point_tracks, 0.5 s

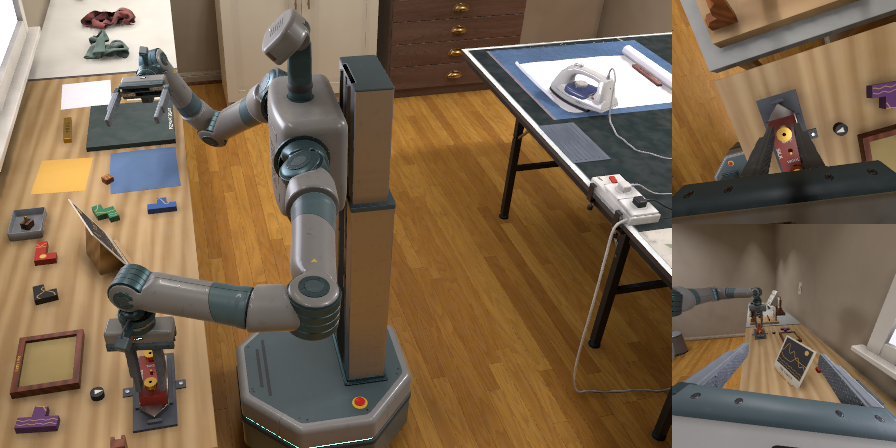R -556 -287 1996, -5 75 -66, -99 4 12, 128. L -382 329 1504, -1 82 58, -100 3 -6, 36. Base. Camera 2016, 1 -81 -58
0: (141.8, 90.5, 2.075)
1: (158.0, 116.5, 1.987)
2: (106.2, 119.7, 2.005)
10: (141.4, 340.6, 1.435)
11: (136.0, 383.3, 1.502)
12: (163.4, 382.0, 1.506)
base: (0.000, 0.000, 0.000)

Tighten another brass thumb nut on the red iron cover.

0: (141.8, 90.5, 2.075)
1: (157.9, 116.6, 1.987)
2: (106.2, 119.7, 2.005)
10: (141.0, 340.7, 1.435)
11: (140.9, 383.7, 1.502)
12: (158.1, 381.5, 1.507)
